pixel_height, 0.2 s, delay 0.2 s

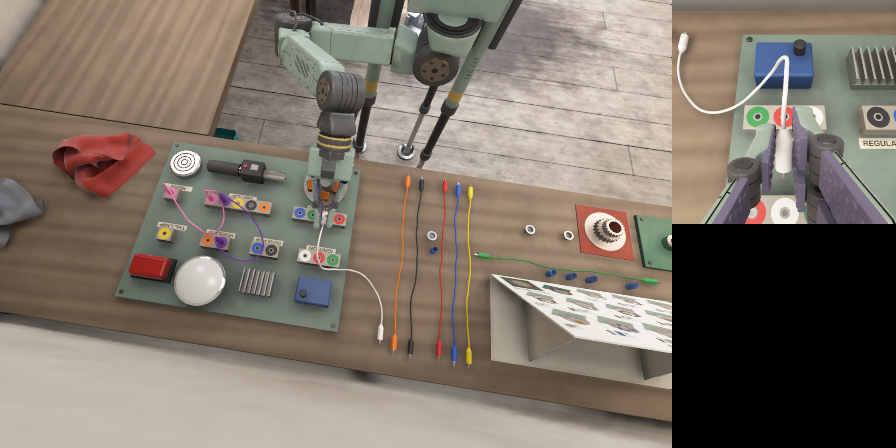R 0 643 254, -11 72 -68, -99 0 15, 11. Base. Camera 772, 4 94 35, 100 -4 0

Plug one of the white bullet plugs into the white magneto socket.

R323227063499500500498 B500500500
